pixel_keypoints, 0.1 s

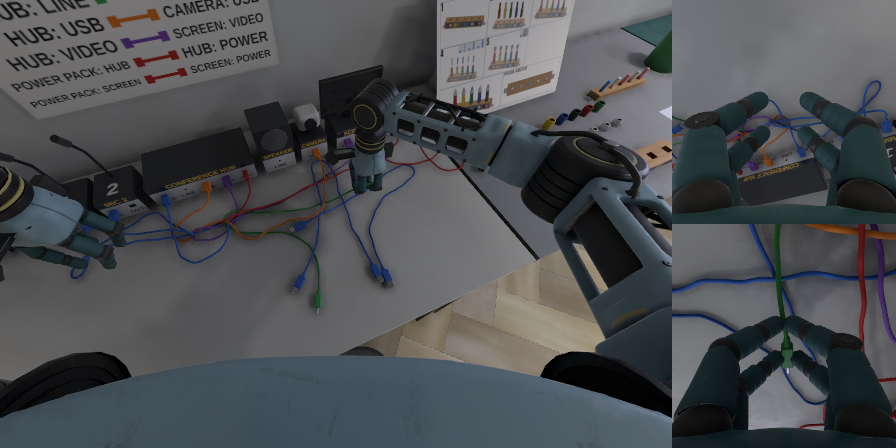R 67 -94 650, 0 49 87, -23 -85 48, 0, tips 18 -7 131, 19 8 132, -19 14 130, -19 -7 130. L -368 43 412, 0 50 87, -100 -1 0, 27, tips 19 21 131, 19 -21 131, -19 -21 131, -19 22 131. Base. Head 0 60. Camera 570, 0 -50 -87

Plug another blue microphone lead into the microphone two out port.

R531384493527444494525435494t500533475i500453457m500457465r500542461 L184476500250539500277540500i500500500m500500500r500500500 B500500500 E500499
